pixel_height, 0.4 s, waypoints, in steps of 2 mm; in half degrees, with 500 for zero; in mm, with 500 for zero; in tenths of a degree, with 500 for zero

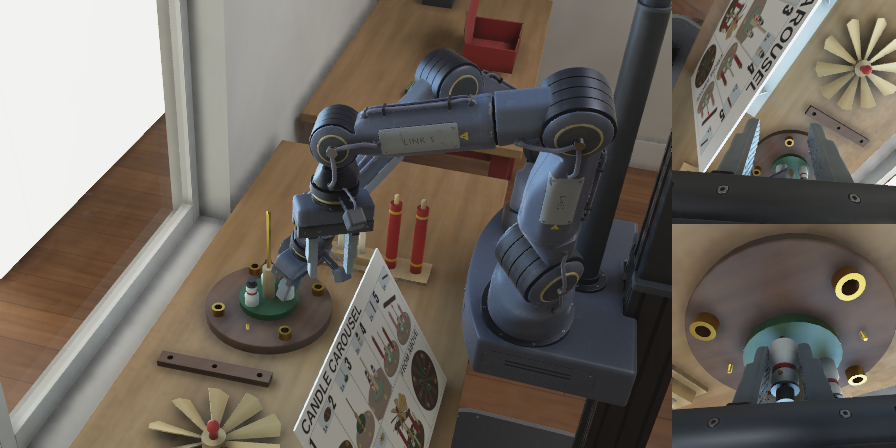R -46 1040 1263, -27 94 20, -61 0 -79, 26. L 26 785 1012, 0 100 0, -97 0 -23, 44. Base. Camera 1873, 2 57 82, 100 -4 0

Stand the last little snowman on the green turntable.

R287289414500499500474 L329265544 B500500500
